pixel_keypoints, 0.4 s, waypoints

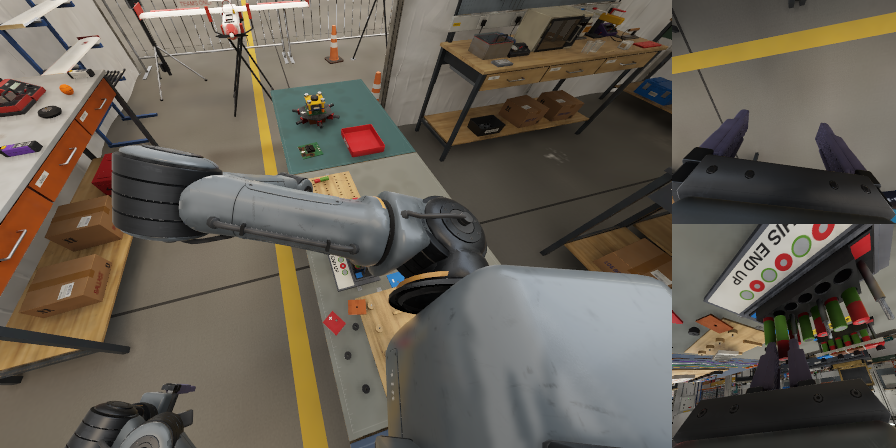R 52 76 692, 68 56 47, 27 -79 55, 17. L -375 455 530, 0 57 82, -8 82 -57, 94. Base. Head -85 55. Camera 715, 0 -57 -82

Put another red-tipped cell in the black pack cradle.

R489504502515540509517532495 L306797499 B500500500 E500500
